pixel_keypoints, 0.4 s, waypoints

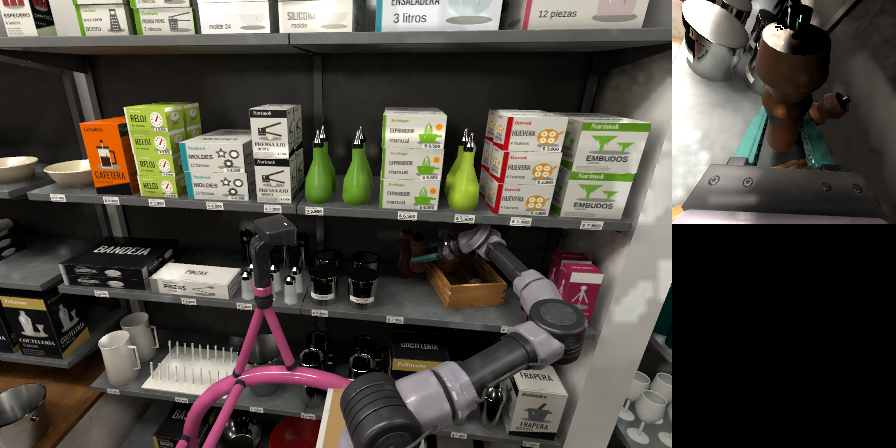R 286 107 1312, -71 25 66, 25 -79 56, 41. Camera 741, 0 -93 -38

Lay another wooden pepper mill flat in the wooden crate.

R619528494588547502586527486
